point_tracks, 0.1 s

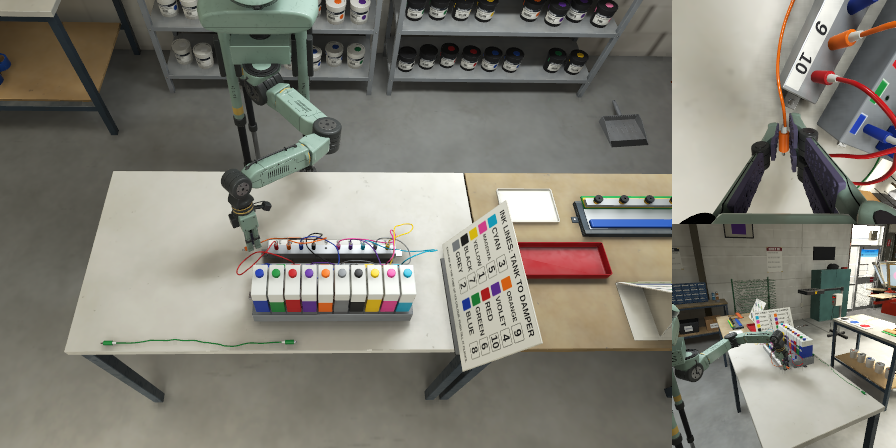R -269 61 1559, 7 72 69, 46 59 -66, 12. Base. Camera 1434, 3 -51 -86
0: (244.1, 214.6, 1.475)
1: (249.7, 238.7, 1.569)
2: (253.2, 244.9, 1.548)
base: (0.000, 0.000, 0.000)

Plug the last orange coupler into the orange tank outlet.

0: (251.2, 199.3, 1.459)
1: (256.3, 231.1, 1.530)
2: (256.8, 234.4, 1.513)
